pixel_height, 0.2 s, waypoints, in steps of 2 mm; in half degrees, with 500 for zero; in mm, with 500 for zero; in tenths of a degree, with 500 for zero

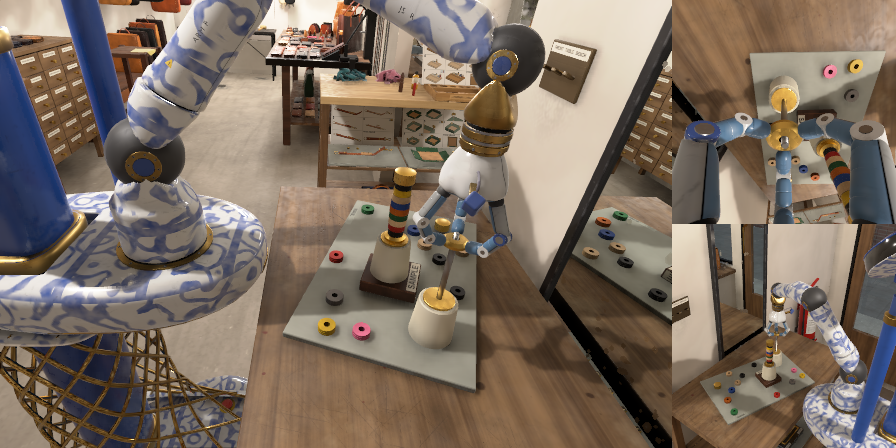R 193 317 455, 0 100 1, -66 -1 75, 33, tips 0 -25 132, 22 13 132, -21 11 132. Base. Camera 1382, 3 54 84, 100 -6 0

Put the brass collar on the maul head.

R450257518500500500485t500513492i481492488m517488487 B500500500
